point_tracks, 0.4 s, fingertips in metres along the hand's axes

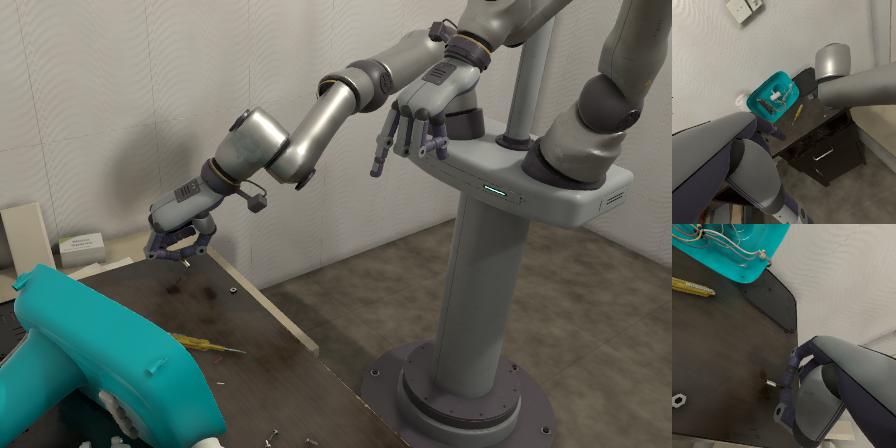R -256 60 1046, -16 77 61, -92 11 -37, 0, tips 17 42 113, 24 57 113, 6 32 79, -11 28 71. L 112 -91 930, -5 87 49, 76 -28 58, 73, tips 17 12 136, 28 -114 137, 5 -40 105, -11 -34 96. Camera 1340, 5 -87 -49
0: (178.4, 201.5, 0.973)
1: (184.0, 259.2, 1.050)
2: (171.5, 260.8, 1.042)
3 thumb: (0.017, 0.042, 0.113)
4 index: (0.024, 0.057, 0.113)
5 middle: (0.006, 0.032, 0.079)
6 ring: (-0.011, 0.028, 0.071)
10: (422.3, 78.7, 0.871)
11: (433.7, 153.0, 0.957)
12: (389.4, 167.3, 0.903)
13 thumb: (0.017, 0.012, 0.136)
14 index: (0.028, -0.114, 0.137)
15 middle: (0.005, -0.040, 0.105)
16 ring: (-0.011, -0.034, 0.096)

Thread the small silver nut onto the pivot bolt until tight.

0: (178.3, 201.5, 0.972)
1: (183.9, 259.2, 1.050)
2: (171.5, 260.8, 1.042)
3 thumb: (0.017, 0.048, 0.109)
4 index: (0.023, 0.052, 0.110)
5 middle: (0.005, 0.032, 0.079)
6 ring: (-0.011, 0.028, 0.070)
10: (418.3, 80.7, 0.872)
11: (426.8, 155.8, 0.954)
12: (389.4, 167.9, 0.908)
13 thumb: (0.017, 0.002, 0.137)
14 index: (0.027, -0.101, 0.138)
15 middle: (0.005, -0.036, 0.098)
16 ring: (-0.011, -0.031, 0.088)
